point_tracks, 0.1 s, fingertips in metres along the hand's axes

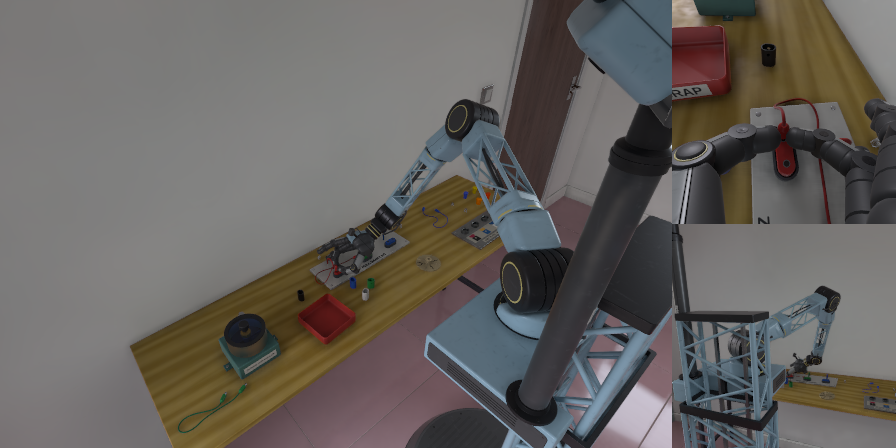R 5 165 1480, -70 71 5, -48 -53 71, 4, tips 0 -15 158, 30 94 176, 0 12 161, -30 94 176. Base. Camera 1051, -5 -81 -59
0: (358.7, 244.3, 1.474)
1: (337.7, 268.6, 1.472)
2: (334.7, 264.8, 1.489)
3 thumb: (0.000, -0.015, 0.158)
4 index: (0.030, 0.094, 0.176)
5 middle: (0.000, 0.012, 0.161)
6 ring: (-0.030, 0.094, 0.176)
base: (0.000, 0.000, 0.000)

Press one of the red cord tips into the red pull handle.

0: (358.5, 245.1, 1.475)
1: (337.4, 269.1, 1.474)
2: (334.8, 265.9, 1.489)
3 thumb: (0.000, -0.006, 0.153)
5 middle: (0.000, -0.004, 0.151)
6 ring: (-0.030, 0.095, 0.176)
